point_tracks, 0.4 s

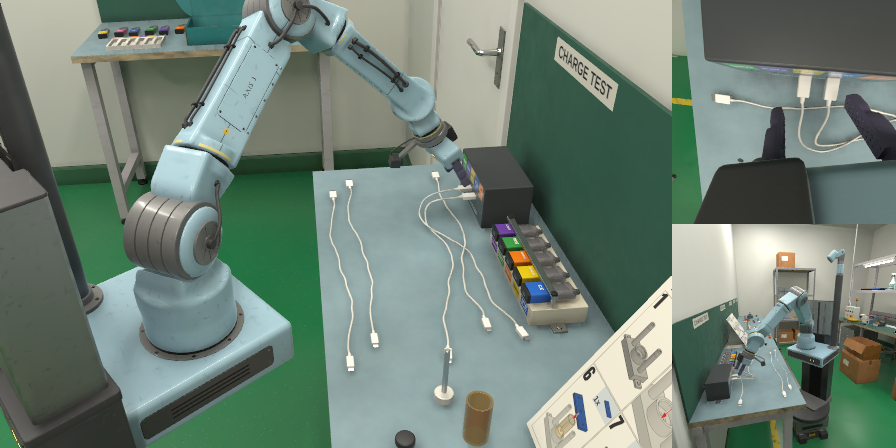R 243 -122 1353, 49 63 60, 34 50 -80, 61. Base. Camera 1525, -3 -84 -54
0: (425.6, 125.5, 1.281)
1: (439.3, 158.2, 1.385)
2: (457.5, 174.1, 1.321)
base: (0.000, 0.000, 0.000)

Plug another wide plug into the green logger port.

0: (420.9, 120.2, 1.274)
1: (425.9, 151.5, 1.387)
2: (452.7, 164.3, 1.332)
